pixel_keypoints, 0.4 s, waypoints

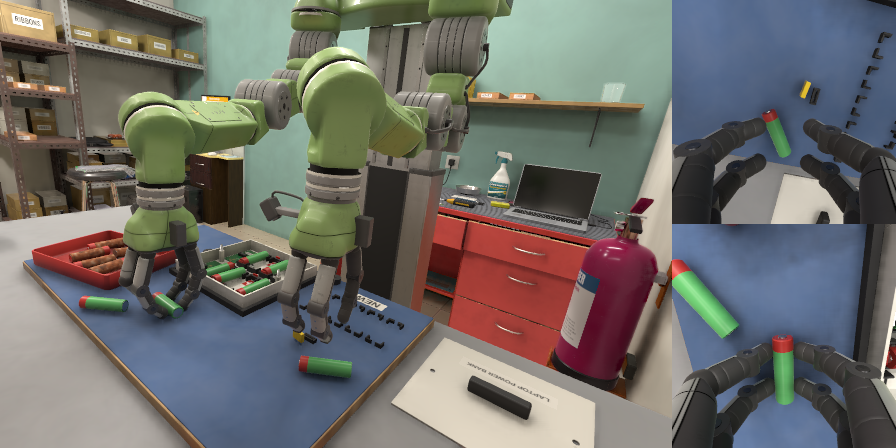R -258 117 523, -9 96 27, 62 -16 77, 16, tips 18 -16 147, 18 16 147, -18 16 147, -18 -16 147. L -17 113 419, -8 95 29, 44 -22 87, 32, tips 19 24 146, 18 -24 147, -18 -24 146, -18 24 147. Base. Camera 314, 9 -96 -28

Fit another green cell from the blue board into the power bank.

R326476485323595498336589475t500513494i500482491m500481491r500519491 L496503485494630490482664480t500500500i500500500m500500500r500500500 B500500500
